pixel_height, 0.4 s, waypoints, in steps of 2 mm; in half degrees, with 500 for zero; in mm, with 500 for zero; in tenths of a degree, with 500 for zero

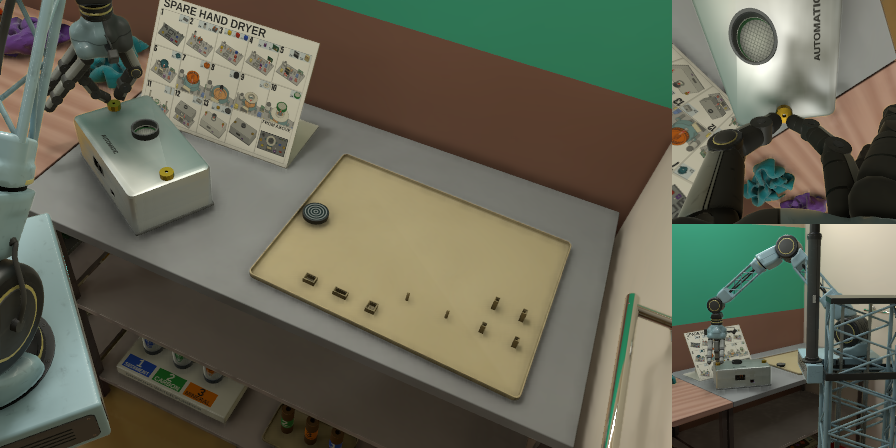R -395 822 1136, 0 100 0, -90 0 -43, 5, tips 0 -15 176, 30 125 157, 0 13 178, -30 123 159. Base. Camera 1823, 7 72 69, 100 -9 0

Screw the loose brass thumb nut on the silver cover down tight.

R111093498500432500501t500500500i500500500m500499500r500503497 B500500500
